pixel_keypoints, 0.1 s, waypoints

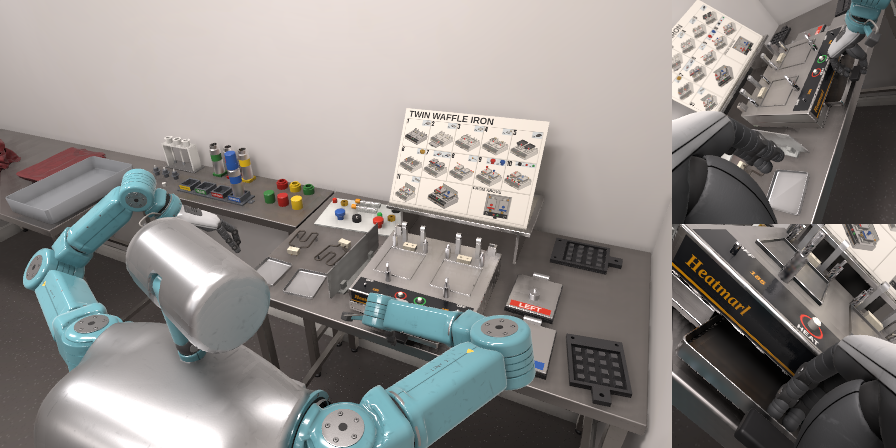R 152 270 1169, 12 78 61, 48 -58 66, 29, tips 15 21 124, 21 65 125, 4 66 125. L -287 71 1091, 9 84 54, -91 29 -30, 96, tips 15 12 123, 21 -106 124, 4 -106 125. Base. Camera 909, -9 -84 -54

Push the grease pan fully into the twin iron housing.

R558609499555672496565647500t500502500i500504500m500503500 L363479500 B501500500
